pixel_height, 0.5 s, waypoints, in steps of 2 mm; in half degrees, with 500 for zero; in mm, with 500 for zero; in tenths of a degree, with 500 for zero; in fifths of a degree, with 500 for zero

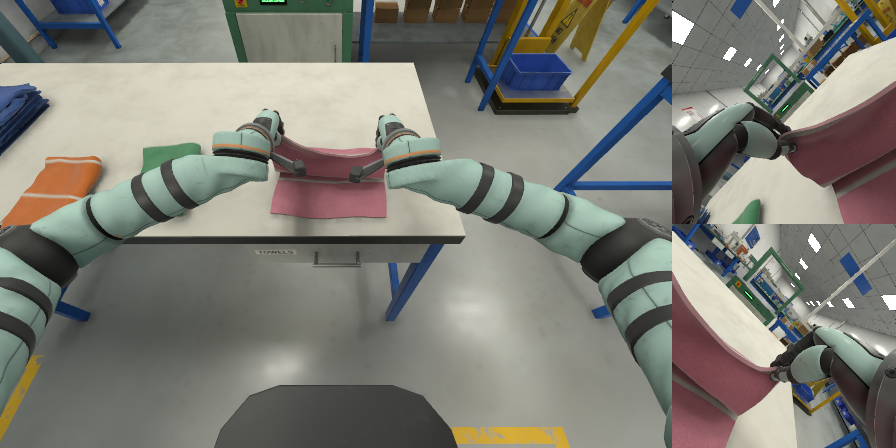R 94 387 454, 0 88 48, 0 -48 88, 0, tips 12 32 106, 19 42 106, 4 43 106. L -121 386 465, 0 88 48, 0 48 -88, 0, tips 14 -37 104, 20 -48 106, 4 -42 104. Base. Head 0 46. Camera 1306, 0 83 55, 100 0 0

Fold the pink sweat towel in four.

R379173438514501500500t503524490i497486494m500493496 L278168438513500500500t501483493i497514494m500503498 B500500500 E500499
